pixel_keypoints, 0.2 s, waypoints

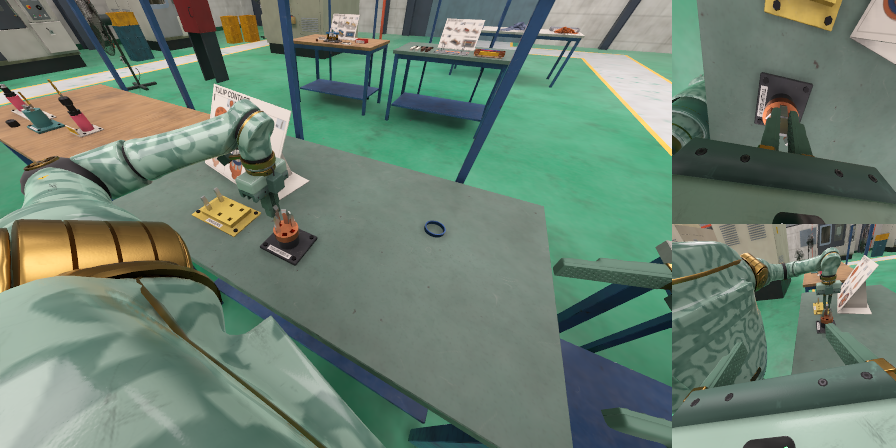R 218 89 186, -93 -9 35, 30 -73 61, 110. L -161 -36 568, 0 69 72, 49 -63 60, 11. Camera 503, 0 -69 -72

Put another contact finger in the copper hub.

L426417504439475498434482510
